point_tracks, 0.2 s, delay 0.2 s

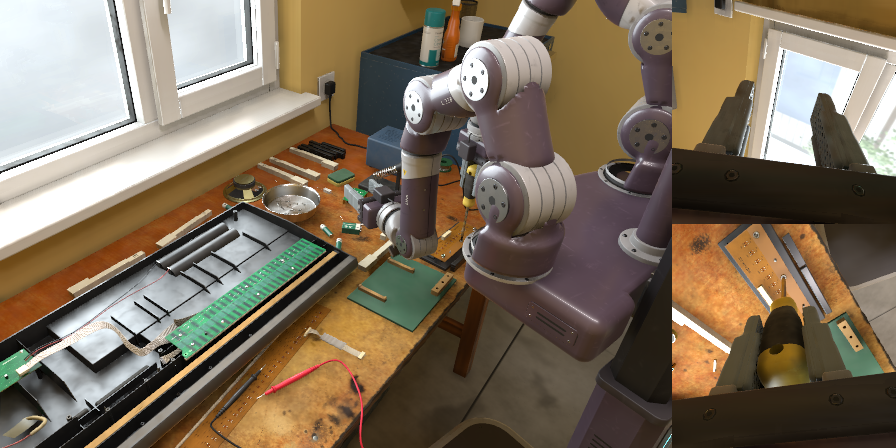R 307 -86 1226, -3 82 57, 46 52 -72, 33. L 55 -76 1202, -44 -48 76, -90 23 -37, 50. Base. Camera 1553, 4 -82 -57
0: (481.3, 136.0, 1.157)
1: (464.1, 179.4, 1.245)
2: (479.2, 190.3, 1.207)
10: (387.8, 214.0, 1.110)
11: (345.8, 191.9, 1.189)
12: (373.9, 185.4, 1.215)
base: (0.000, 0.000, 0.000)

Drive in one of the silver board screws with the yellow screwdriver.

0: (481.4, 137.0, 1.159)
1: (472.2, 183.7, 1.234)
2: (470.4, 187.8, 1.219)
10: (387.9, 213.9, 1.110)
11: (345.8, 191.8, 1.189)
12: (374.0, 185.3, 1.215)
